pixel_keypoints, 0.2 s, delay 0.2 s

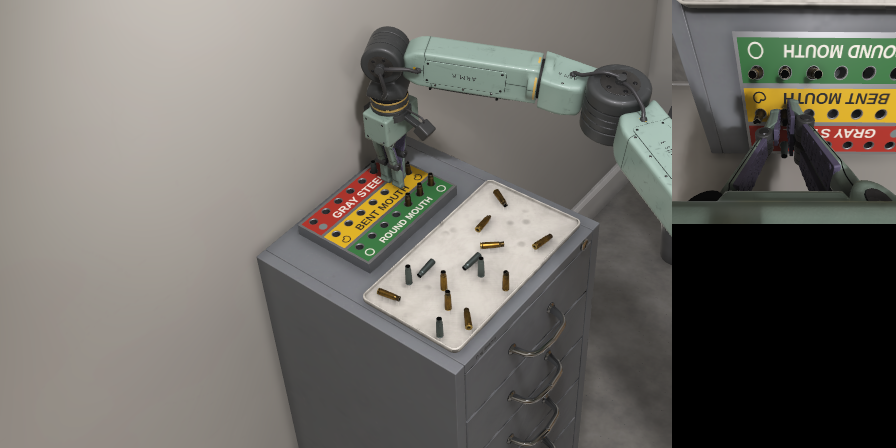R 104 -89 1801, 11 73 68, -66 56 -50, 7. Base. Camera 1998, -10 -73 -68

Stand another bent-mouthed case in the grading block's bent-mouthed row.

R554342500565414502552432499 B500500500
